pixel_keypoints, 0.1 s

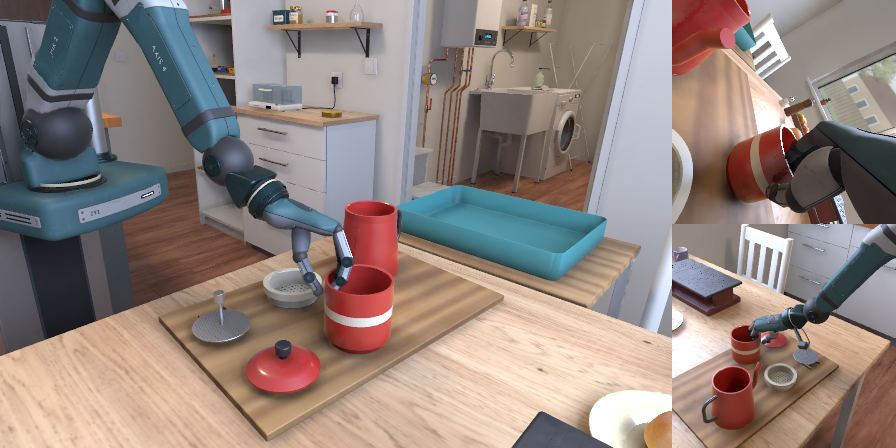R -15 89 673, 17 98 -6, 96 -18 -20, 10, tips 15 34 124, 21 59 125, 4 59 125. Camera 1162, 2 -94 -35

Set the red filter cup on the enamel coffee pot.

R476470500482591499496588501t500504500i500495500m500495500
